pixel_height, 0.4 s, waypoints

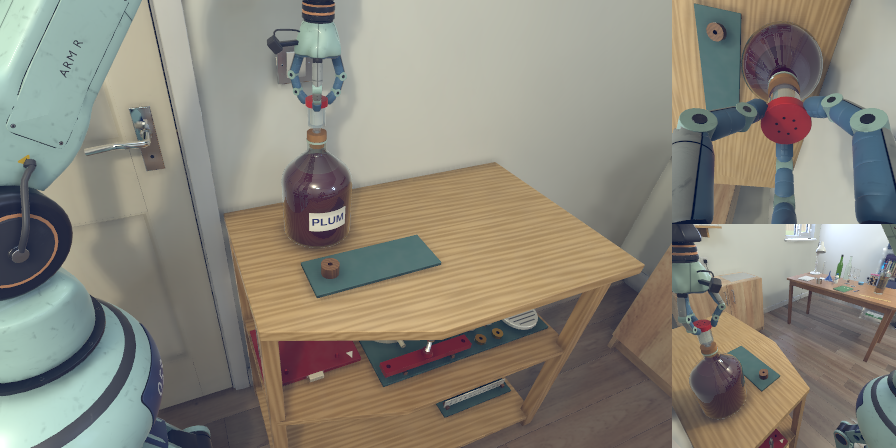R -32 297 826, -2 100 2, -3 -2 100, 38, tips 0 -25 146, 25 14 146, -24 14 145. Base. Camera 628, 1 59 80, 100 -2 0

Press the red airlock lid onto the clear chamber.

R316097334500500500485t500524489i467483480m530483483
